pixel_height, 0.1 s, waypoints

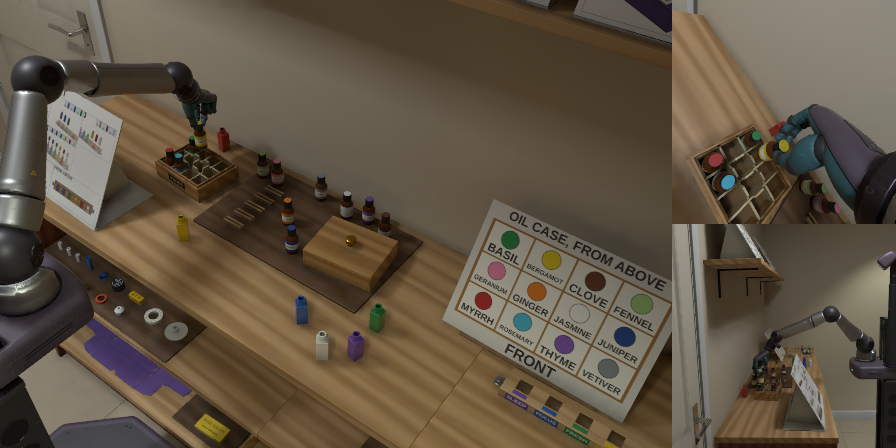R -358 1057 1571, 0 100 0, 21 0 98, 14, tips 15 32 124, 23 60 125, 6 61 125, -10 42 56, -22 42 51. Base. Camera 1207, 1 67 74, 100 -2 0

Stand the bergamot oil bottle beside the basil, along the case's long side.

R199138100501500499488t499515495i498492497m499493497r500500500l500500500 B500500500
